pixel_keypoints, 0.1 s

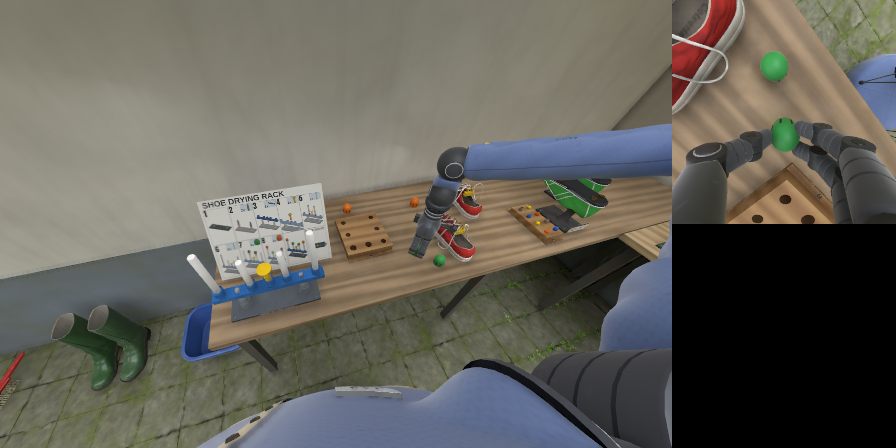R 315 87 857, 0 67 74, -49 65 -58, 24, tips 0 -24 175, 15 22 177, -15 21 178. Base. Head -10 47. Camera 762, 0 -67 -74

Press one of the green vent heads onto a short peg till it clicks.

R589489451580519451578527460t500533484i500472489m500473488
